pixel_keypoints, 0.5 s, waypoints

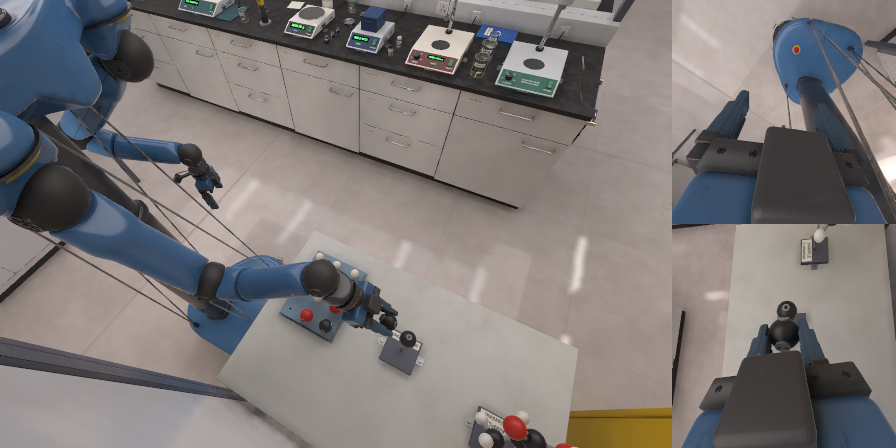R 125 235 738, 70 55 44, -33 81 -49, 40. L -474 -112 1219, 7 53 84, 5 84 -54, 94. Base. Camera 1002, -6 -53 -84

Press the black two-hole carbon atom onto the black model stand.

R541626481577643479573674485 L367426500 B500500500
